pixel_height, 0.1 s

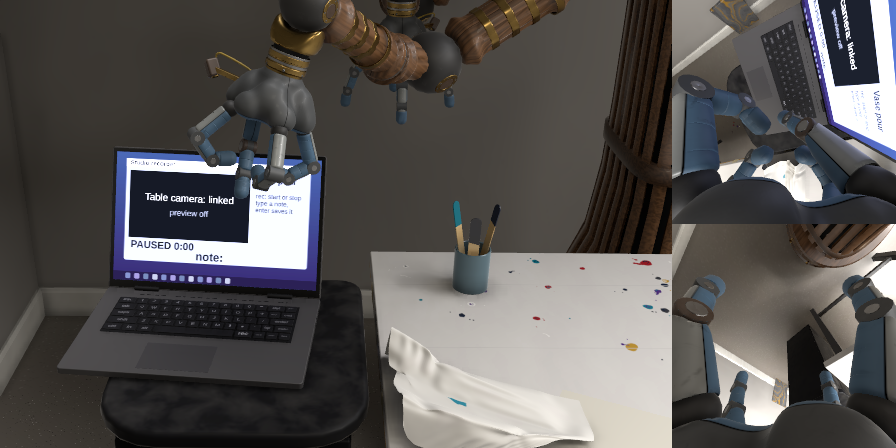R 138 562 1807, 0 100 0, 1 0 -100, 195, tips 0 -110 179, 109 0 179, 0 109 179, -109 0 179. L -129 508 1192, -34 93 -12, -35 0 94, 15, tips 0 0 179, 35 0 132, 0 -34 132, -34 0 132. Camera 737, 1 43 90, 100 -1 0

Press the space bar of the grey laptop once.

done
